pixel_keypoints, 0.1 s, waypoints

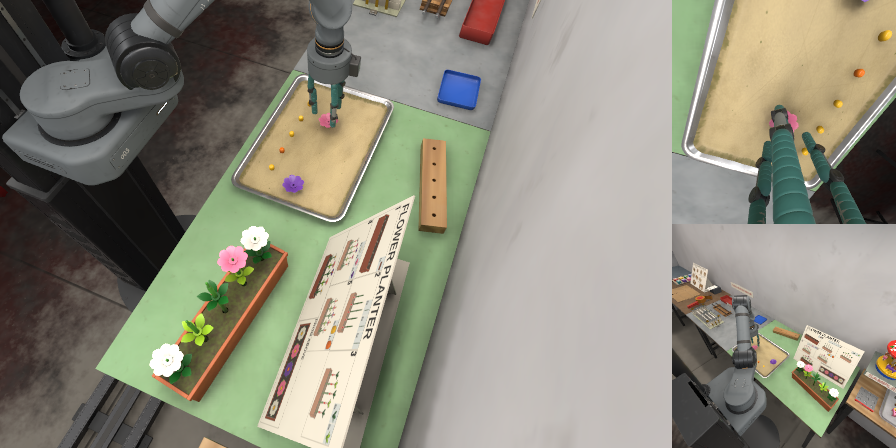R -19 -297 1097, -3 47 88, -68 64 -36, 60. Base. Camera 871, 3 -48 -88

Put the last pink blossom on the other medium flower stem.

R492284510 B500500500
